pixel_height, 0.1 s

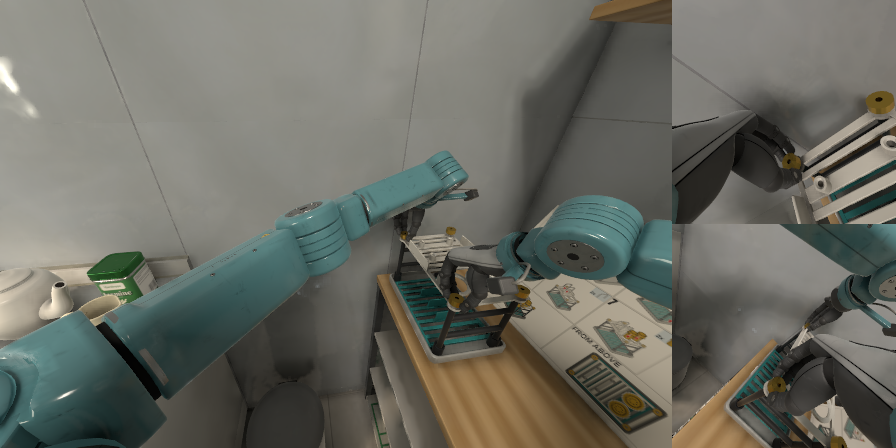R 226 322 297, 1 100 0, -22 0 98, 20, tips 15 28 124, 24 62 125, 7 62 126. L 190 322 526, 0 100 0, 27 0 -96, 21, tips 15 -26 125, 24 -62 126, 6 -61 126. Base. Head 34 29. Camera 508, 0 49 87, 100 0 0

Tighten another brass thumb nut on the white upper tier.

R456296186500510500482t502521494i498492497m499492496 L404232186500511500483t501486497i499508498m500503498 B500500500
